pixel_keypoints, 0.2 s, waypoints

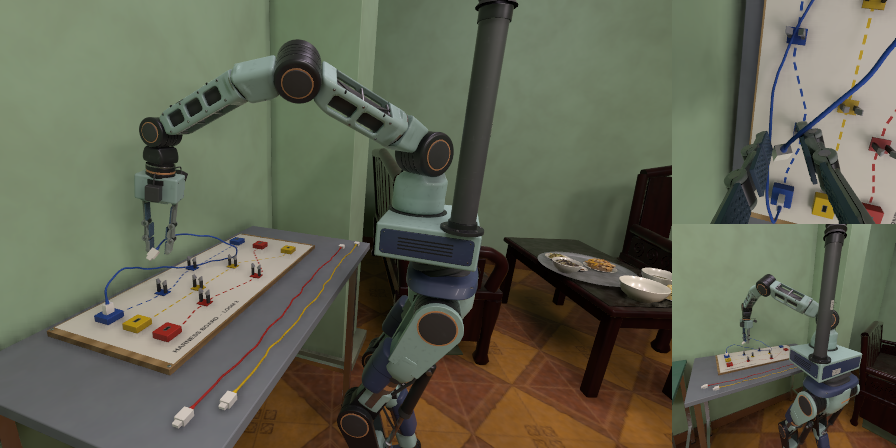R -449 50 867, -19 93 33, 98 15 14, 32. Base. Camera 456, 4 -96 -29

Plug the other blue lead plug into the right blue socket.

R307475447298542457319548444
